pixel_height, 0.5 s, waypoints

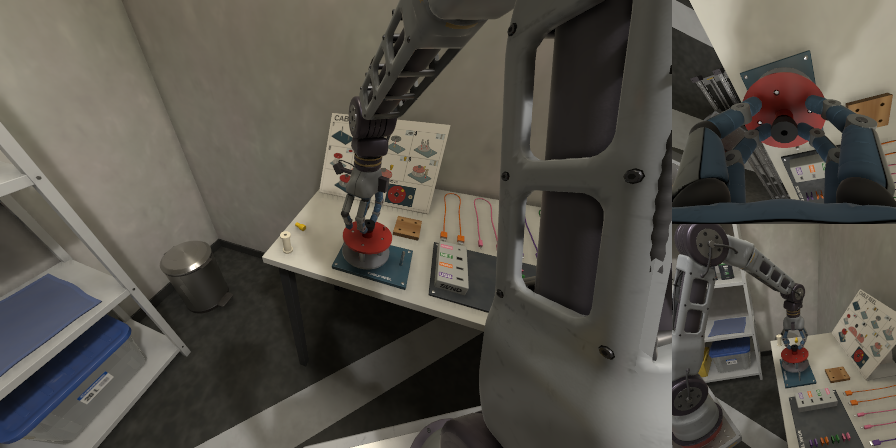R 68 384 492, 0 100 -1, 59 1 81, 48, tips 18 -32 146, 18 32 146, -18 22 148, -18 -22 148. Base. Head -10 39. Camera 514, 0 63 78, 100 0 0

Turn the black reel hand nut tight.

R369218130500639499501t500500500i500500500m500479492r500523491 B500500500 E499500
